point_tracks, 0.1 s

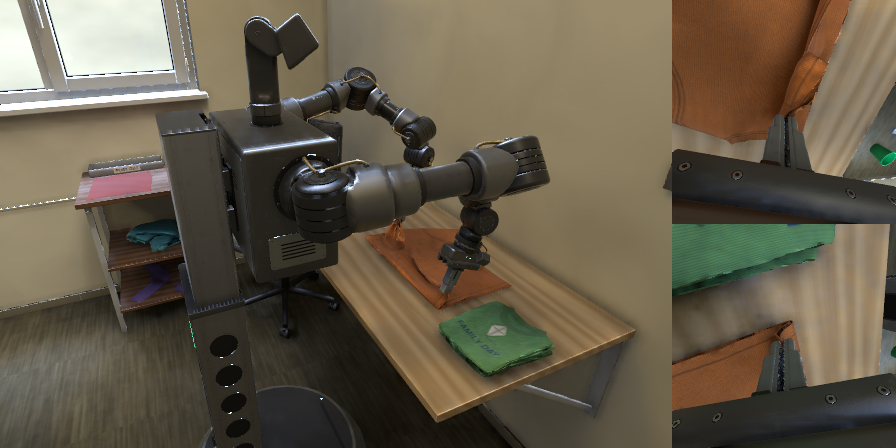R 293 172 1130, -32 90 29, -85 -15 -50, 3. L 212 -23 1385, -22 91 35, -89 -4 -46, 2. Base. Camera 723, -1 -89 -45
0: (463.7, 247.9, 1.095)
1: (448.3, 288.0, 1.136)
2: (441.9, 287.4, 1.124)
10: (410.1, 181.1, 1.344)
11: (397.0, 215.7, 1.380)
12: (402.6, 216.0, 1.390)
base: (0.000, 0.000, 0.000)

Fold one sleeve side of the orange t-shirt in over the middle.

0: (467.5, 249.7, 1.103)
1: (450.2, 289.4, 1.140)
2: (445.0, 288.6, 1.130)
10: (416.4, 186.0, 1.362)
11: (402.6, 219.9, 1.397)
12: (408.3, 220.3, 1.408)
